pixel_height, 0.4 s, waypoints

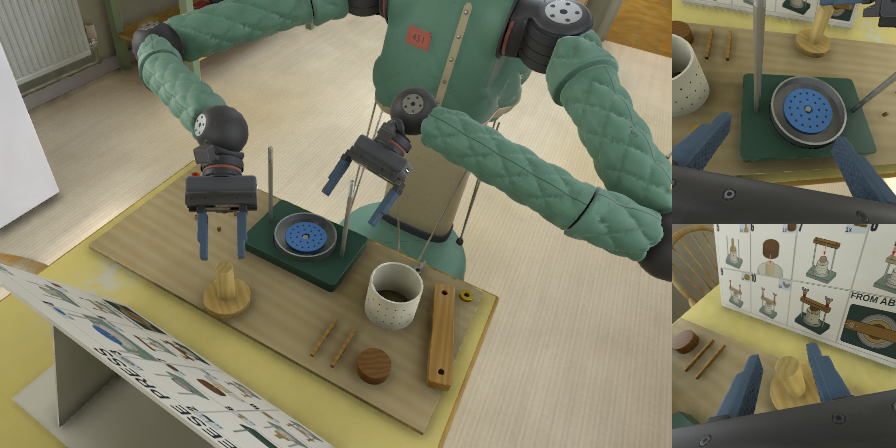R -128 581 525, 11 51 -85, -99 0 -13, 46. L 82 602 683, -51 66 -56, -74 0 67, 105. Base. Camera 704, 6 69 72, 100 -9 0

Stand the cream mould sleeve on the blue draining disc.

R222251122 L385230113496497504500 B500500500
